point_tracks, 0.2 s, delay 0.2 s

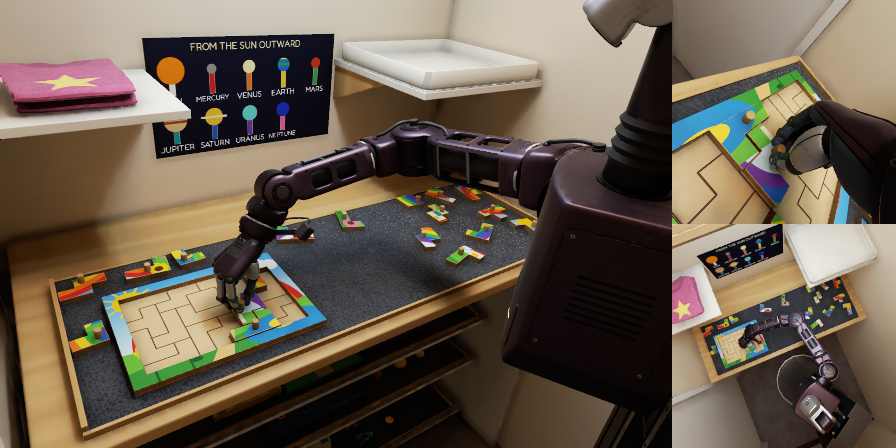R -161 134 823, -3 87 49, -68 34 -65, 6, tips 13 30 105, 20 48 105, 6 49 105, -8 34 52, -18 34 47. Base. Camera 572, 7 -87 -49
0: (235.2, 241.4, 0.763)
1: (246.5, 298.0, 0.831)
2: (234.2, 304.8, 0.814)
3: (0.013, 0.030, 0.105)
4: (0.020, 0.048, 0.105)
5: (0.006, 0.049, 0.105)
6: (-0.008, 0.034, 0.052)
7: (-0.018, 0.034, 0.047)
base: (0.000, 0.000, 0.000)

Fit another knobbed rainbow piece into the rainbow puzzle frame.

0: (235.3, 242.4, 0.765)
1: (248.0, 298.1, 0.834)
2: (232.8, 306.5, 0.813)
3: (0.013, 0.026, 0.105)
4: (0.021, 0.052, 0.105)
5: (0.006, 0.052, 0.105)
